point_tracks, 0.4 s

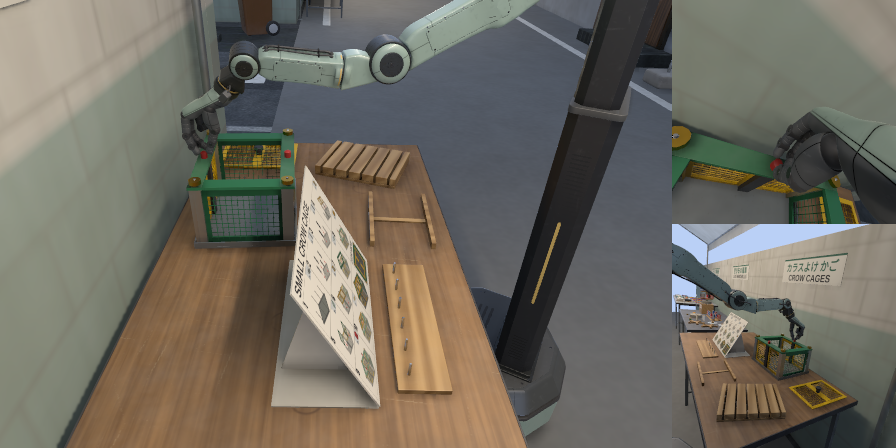R -345 -201 1258, -3 83 55, -97 -16 19, 2, tips 18 44 148, 33 72 150, 7 58 144, -13 51 68. Base. Camera 737, 3 -84 -55
0: (197.6, 102.1, 1.192)
1: (207.4, 147.1, 1.256)
2: (199.6, 146.0, 1.260)
3: (0.018, 0.044, 0.148)
4: (0.033, 0.072, 0.150)
5: (0.007, 0.058, 0.144)
6: (-0.013, 0.051, 0.068)
base: (0.000, 0.000, 0.000)

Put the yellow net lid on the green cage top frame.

0: (198.6, 98.7, 1.191)
1: (211.9, 144.4, 1.253)
2: (197.1, 142.4, 1.261)
3: (0.019, 0.034, 0.149)
4: (0.032, 0.082, 0.150)
5: (0.008, 0.076, 0.148)
6: (-0.013, 0.049, 0.075)
